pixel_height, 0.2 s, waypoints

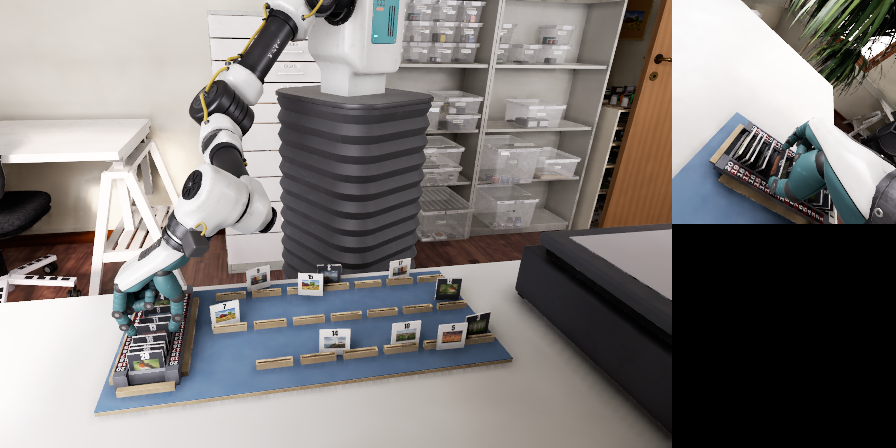R -264 404 546, 0 100 0, -98 0 -20, 28, tips 15 17 124, 15 75 125, 7 44 68, -10 41 61, -21 40 55. Base. Camera 460, 1 39 92, 100 -2 0

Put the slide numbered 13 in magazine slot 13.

R151325055500500500485t500504500i501496499m500500500r500500500l500500500 B500500500
